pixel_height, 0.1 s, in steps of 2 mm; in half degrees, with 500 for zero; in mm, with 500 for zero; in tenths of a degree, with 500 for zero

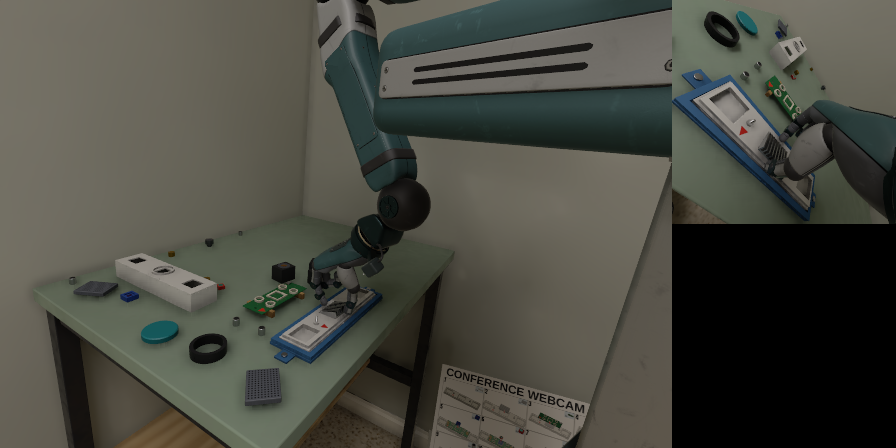R 22 301 559, 11 98 16, -86 1 51, 22, tips 15 20 125, 16 71 125, 7 45 62. Base. Camera 1133, 2 26 96, 100 -8 0

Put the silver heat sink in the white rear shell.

R334299419500500499504t500500500i500507501m500500500 B500500500
